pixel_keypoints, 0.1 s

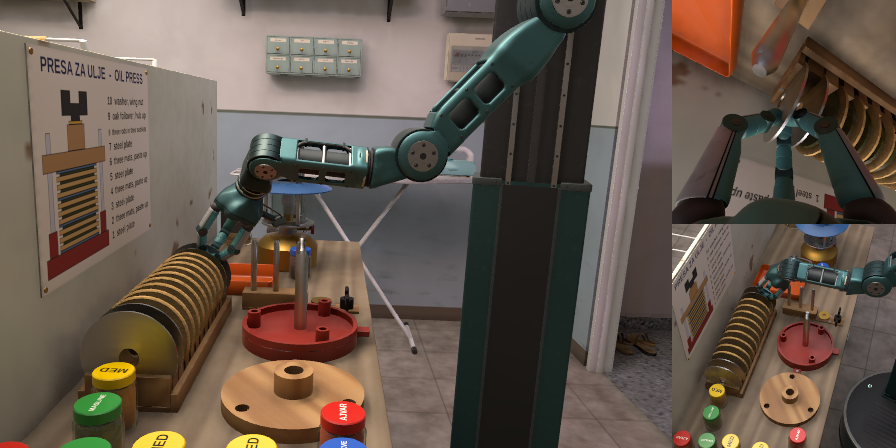R -244 60 1107, -54 82 16, -1 19 -98, 0, tips 0 -10 152, 4 2 150, -4 3 151. Base. Camera 374, 4 -98 -20

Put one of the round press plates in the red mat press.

R406442493376514511369524474t500532477i467481466m534480464 B500500500
